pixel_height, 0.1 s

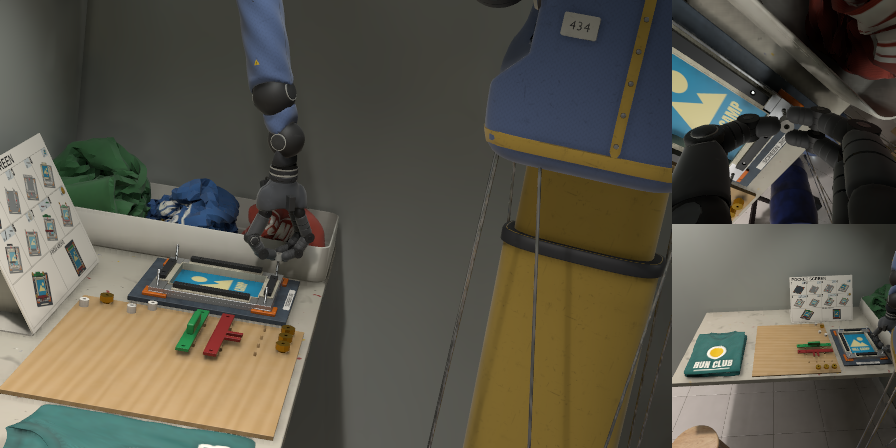R -18 733 2176, 6 100 3, 87 -7 48, 5, tips 0 -15 158, 15 12 160, -15 12 160. Camera 803, 4 28 96, 99 -15 0

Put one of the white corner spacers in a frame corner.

R276260064500500500495t500502499i500499499m500498499
